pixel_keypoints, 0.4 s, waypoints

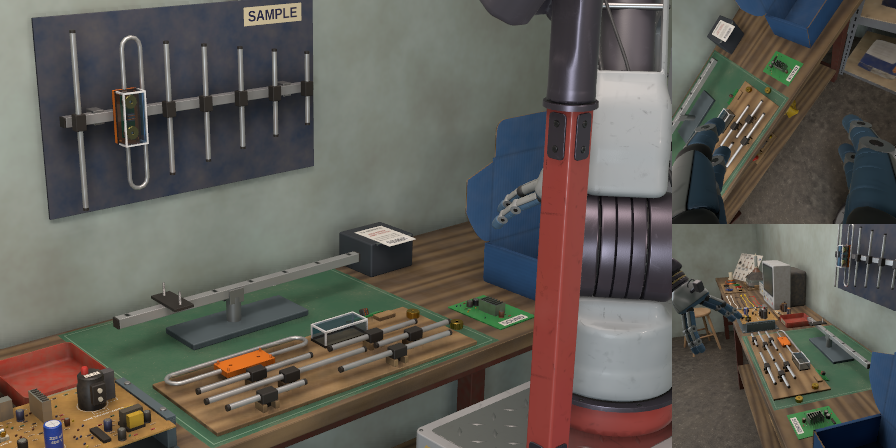R 338 12 1730, -18 63 76, 92 38 -10, 126, tips 18 -74 147, 18 74 147, -18 74 147, -18 -74 147. Base. Camera 806, 0 -95 -31

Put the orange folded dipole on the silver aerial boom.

R725530520 B500500500
